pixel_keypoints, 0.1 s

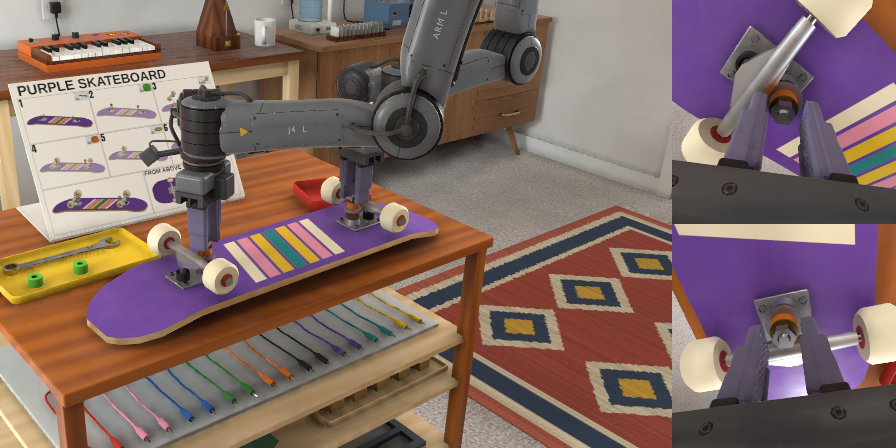R 35 -57 1531, -4 91 40, -65 -33 68, 29. L -210 22 1325, -5 91 40, 34 -37 87, 29. Base. Camera 1411, 4 -91 -40

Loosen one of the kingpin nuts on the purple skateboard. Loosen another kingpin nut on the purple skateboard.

R521361500518456505516450495 L368415500374517489364522511 B500500500
